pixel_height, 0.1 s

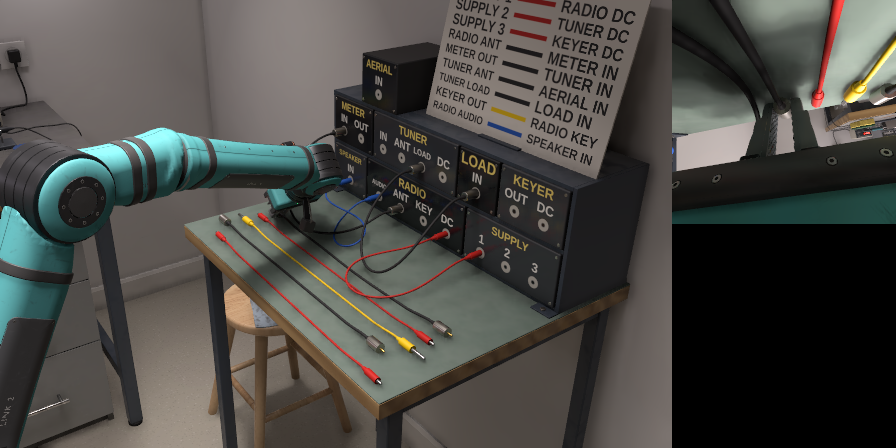R -130 672 1413, -41 68 61, -83 0 -56, 17. Camera 688, 0 45 89, 100 1 0

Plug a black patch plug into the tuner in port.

R268197051500500500483
